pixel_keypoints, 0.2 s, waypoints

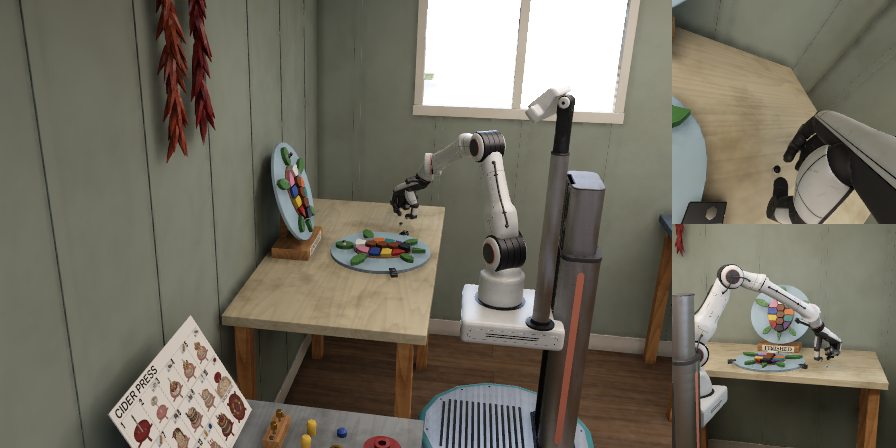R 284 -26 2916, -1 94 34, -57 -28 77, 15, tips 25 40 154, 25 93 156, 9 61 105, -14 57 94, -31 56 85. Base. Camera 1032, 1 -94 -35

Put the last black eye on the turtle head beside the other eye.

R569451502571494501564489504t500500500i500500500m500500500r500500500l500501499 B500500500
